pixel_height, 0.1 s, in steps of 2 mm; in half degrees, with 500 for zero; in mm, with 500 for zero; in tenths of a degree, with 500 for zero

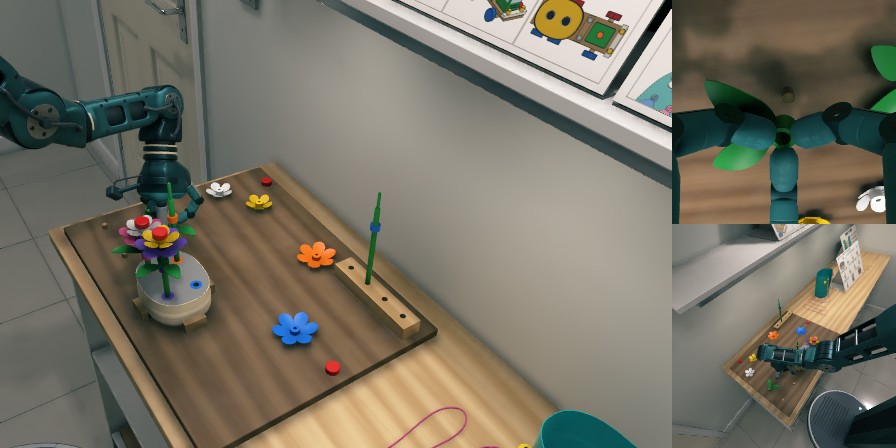R -266 774 985, 5 99 11, -1 -11 99, 12, tips 0 -15 136, 12 7 137, -12 7 136. Base. Camera 1634, 4 61 80, 100 -7 0

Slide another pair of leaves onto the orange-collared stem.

R178221434502532505488t500506496i491494493m509494494 B500500500
